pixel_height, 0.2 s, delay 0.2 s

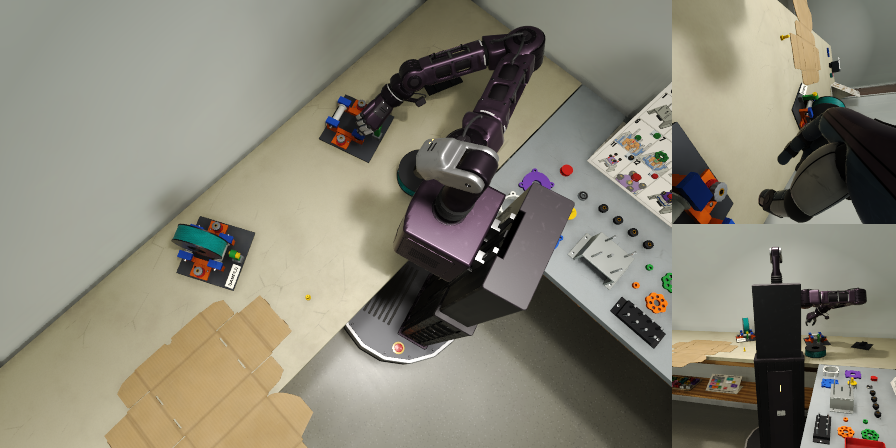R 66 1153 642, -49 84 22, -44 -1 -90, 17, tips 13 19 104, 13 59 105, 6 37 62, -8 34 56, -18 32 50. Base. Camera 1305, -1 96 29, 100 1 0

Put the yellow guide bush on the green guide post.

R338125201486500469499t500500500i500499500m500500499r500501500l501501500 B500500500
